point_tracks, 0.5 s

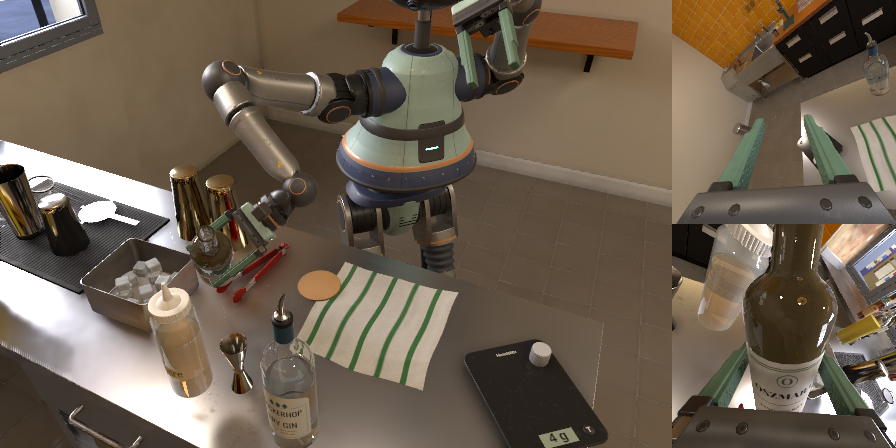R -248 75 994, -79 61 -2, -61 -78 15, 76. L 227 -224 762, 2 91 -41, -77 28 58, 52. Camera 821, -2 -79 -61
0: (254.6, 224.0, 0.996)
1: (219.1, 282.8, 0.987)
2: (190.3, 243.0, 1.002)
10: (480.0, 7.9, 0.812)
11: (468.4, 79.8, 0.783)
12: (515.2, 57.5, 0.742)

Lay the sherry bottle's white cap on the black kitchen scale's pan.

0: (244.7, 220.2, 1.004)
1: (210.9, 278.8, 0.969)
2: (183.4, 248.1, 0.997)
10: (480.6, 7.2, 0.812)
11: (469.1, 79.1, 0.784)
12: (515.9, 56.7, 0.742)
